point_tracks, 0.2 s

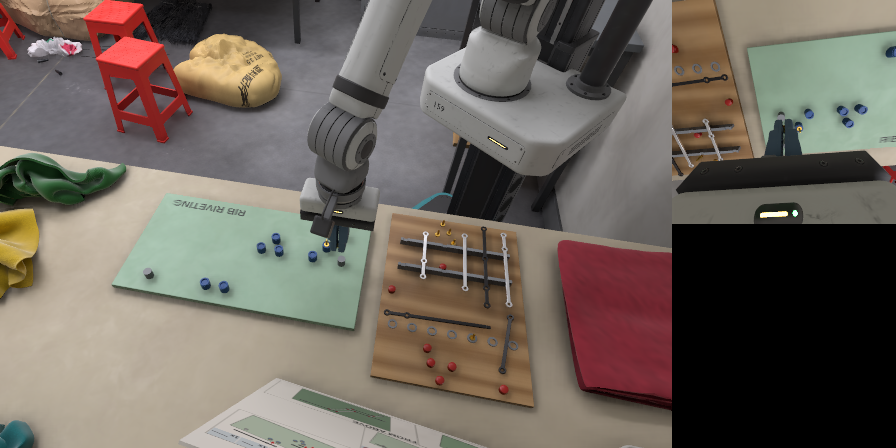R 4 31 710, -2 63 77, -98 -16 11, 3. Base. Camera 650, 2 -63 -77
0: (339.3, 192.0, 0.617)
1: (344.0, 243.1, 0.708)
2: (330.6, 240.9, 0.711)
base: (0.000, 0.000, 0.000)

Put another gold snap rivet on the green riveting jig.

0: (315.9, 191.5, 0.626)
1: (322.4, 241.9, 0.718)
2: (310.8, 239.9, 0.720)
